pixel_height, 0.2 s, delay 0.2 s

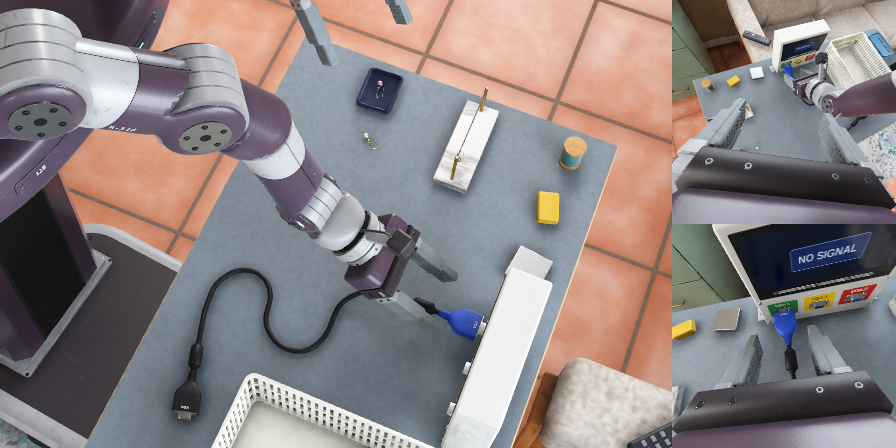R 147 1265 523, 73 61 -31, -39 1 -92, 60. L 49 1007 744, 40 71 -58, -82 0 -57, 94. Base. Camera 1341, 1 90 44, 100 -2 0

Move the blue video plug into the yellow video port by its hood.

R450311055499500500500 L364033333500500500500
